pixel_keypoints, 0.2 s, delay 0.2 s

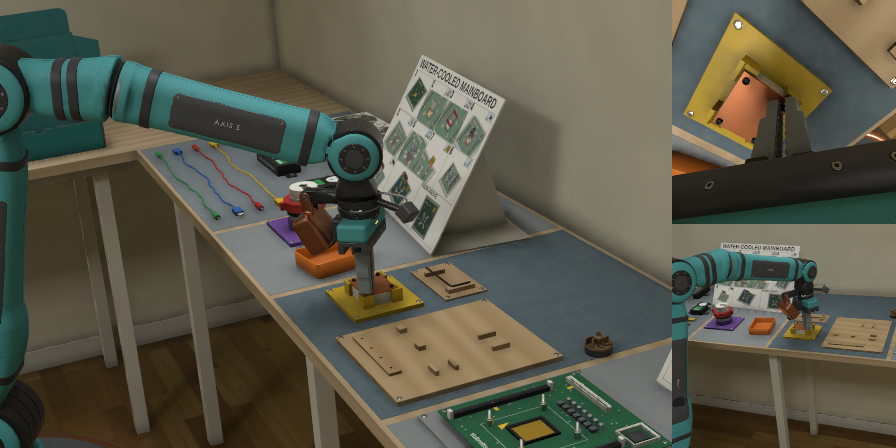R 49 96 1784, 9 93 35, -30 36 -88, 5. Camera 763, -8 -93 -35

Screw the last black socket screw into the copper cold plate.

R523483500534585498525592503
